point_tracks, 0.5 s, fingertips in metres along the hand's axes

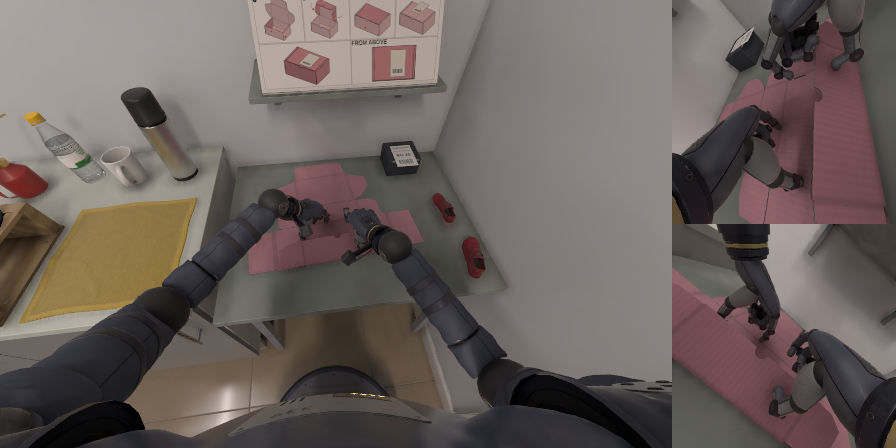R 47 23 754, -15 31 94, -38 -89 23, 34, tips 16 13 108, 15 80 110, 6 43 74, -10 40 66, -21 39 59. L -65 16 802, -1 58 81, -74 55 -40, 57, tips 14 3 124, 12 -94 125, 6 -44 71, -10 -41 63, -21 -39 57. Base. Head -3 54. Camera 672, 0 -59 -81
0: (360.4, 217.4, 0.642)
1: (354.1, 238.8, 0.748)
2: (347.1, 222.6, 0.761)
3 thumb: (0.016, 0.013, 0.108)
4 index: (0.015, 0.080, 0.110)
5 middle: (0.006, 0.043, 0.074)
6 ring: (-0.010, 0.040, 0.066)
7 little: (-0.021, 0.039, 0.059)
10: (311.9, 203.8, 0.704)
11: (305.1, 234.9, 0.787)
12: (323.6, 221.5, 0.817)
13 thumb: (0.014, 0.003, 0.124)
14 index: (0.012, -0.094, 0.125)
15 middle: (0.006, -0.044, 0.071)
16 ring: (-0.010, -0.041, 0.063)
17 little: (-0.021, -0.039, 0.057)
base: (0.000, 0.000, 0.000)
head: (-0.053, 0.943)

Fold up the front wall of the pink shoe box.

0: (388.5, 233.0, 0.599)
1: (375.8, 255.1, 0.703)
2: (368.8, 234.3, 0.718)
3 thumb: (0.014, 0.008, 0.117)
4 index: (0.015, 0.086, 0.119)
7 little: (-0.021, 0.039, 0.060)
10: (311.2, 210.7, 0.720)
11: (306.5, 239.3, 0.805)
12: (321.3, 228.7, 0.829)
13 thumb: (0.015, -0.002, 0.125)
14 index: (0.015, -0.091, 0.126)
15 middle: (0.006, -0.044, 0.072)
16 ring: (-0.010, -0.041, 0.064)
head: (-0.054, 0.943)
